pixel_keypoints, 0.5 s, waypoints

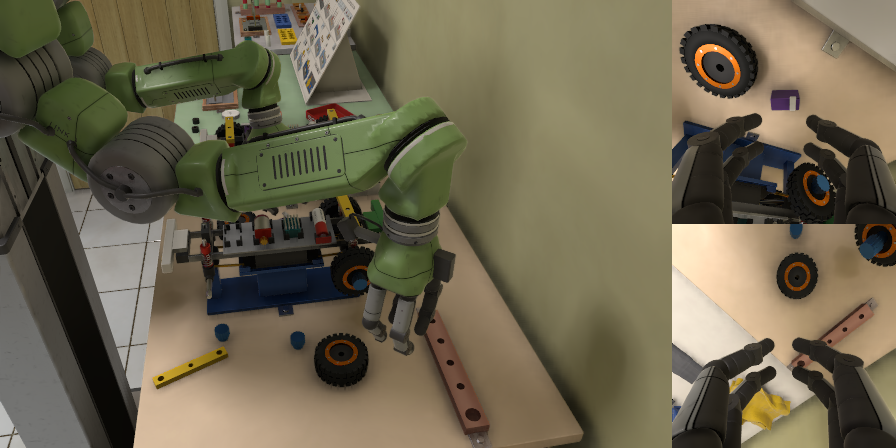R 81 130 693, 0 82 57, 54 -48 69, 19, tips 19 -18 146, 18 17 146, -18 17 146, -18 -18 147. L -100 -45 1076, 18 92 34, 83 -33 45, 49, tips 18 32 147, 18 -33 146, -18 -32 147, -18 32 146. Base. Camera 670, 0 -81 -58

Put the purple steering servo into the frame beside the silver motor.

R570540500555671498572640502t500500500i500501500m500500500r500500500 L437407522466484523434503519t500500500i500500500m500500500r500500500 B500500500
